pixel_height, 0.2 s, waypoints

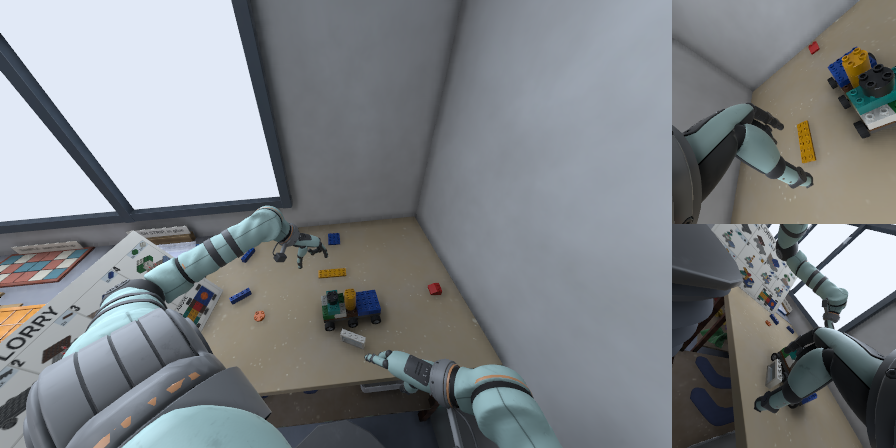R 71 518 162, -29 93 22, -77 -36 53, 50, tips 13 -4 104, 13 82 105, 5 37 62. L -96 510 461, 0 100 0, -89 0 -46, 50, tips 12 3 105, 12 -82 105, 5 -36 62. Base. Head 40 35. Camera 622, -3 63 78, 100 5 0

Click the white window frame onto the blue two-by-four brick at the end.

R361343073486483476499t500500501i500500501m500501500 L311260099500494501500t500500500i500500500m500500499 B500500500
